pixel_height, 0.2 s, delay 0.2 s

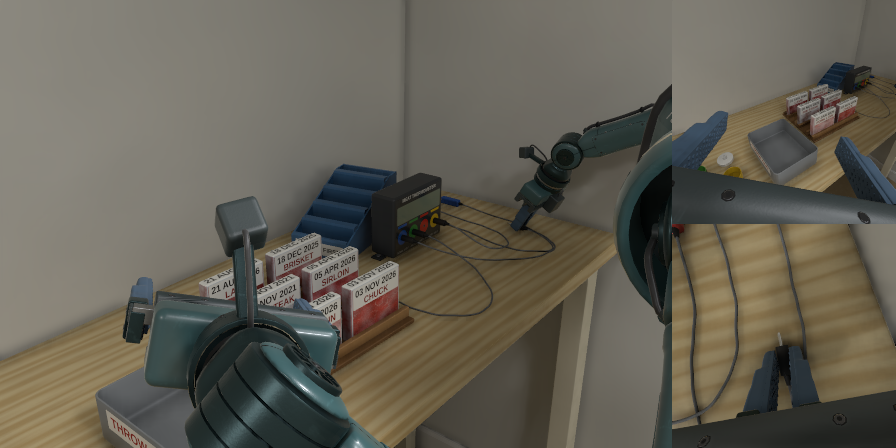R 386 605 1407, -33 88 34, 72 0 70, 13. L -91 262 466, -26 22 94, 94 28 19, 110. Base. Camera 620, -1 39 92, 100 3 0

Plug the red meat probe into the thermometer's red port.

R518220021500500500488 B500500500
